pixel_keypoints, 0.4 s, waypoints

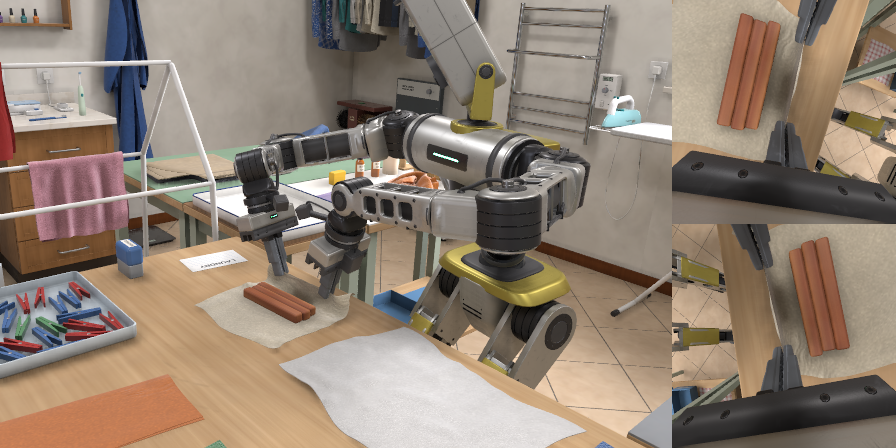R -110 89 1257, 25 96 14, -70 27 -66, 2. L -17 121 1174, -23 80 56, 69 -27 67, 2. Base. Camera 549, 4 -95 -32

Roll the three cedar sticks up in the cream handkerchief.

R402480460433558473427565478 L479524456479589472473596476 B500500500
